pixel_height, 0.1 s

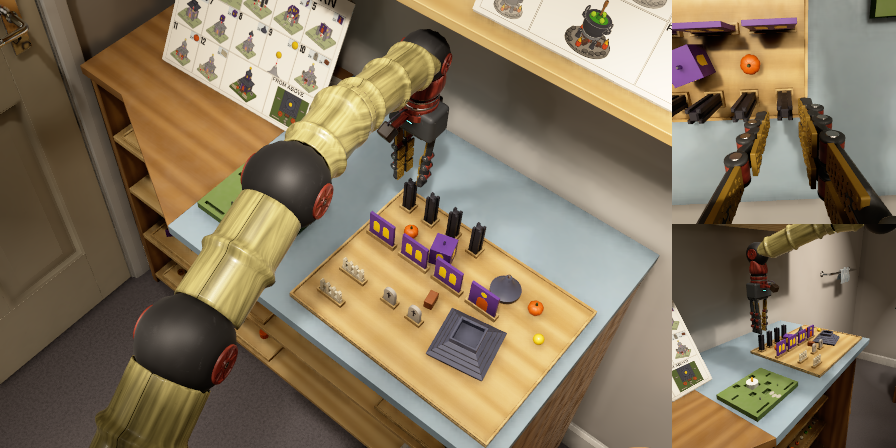R 133 1190 1027, 0 100 1, -75 0 66, 30. Base. Camera 1305, 0 80 61, 100 0 0

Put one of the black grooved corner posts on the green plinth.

R410170115 B500500500
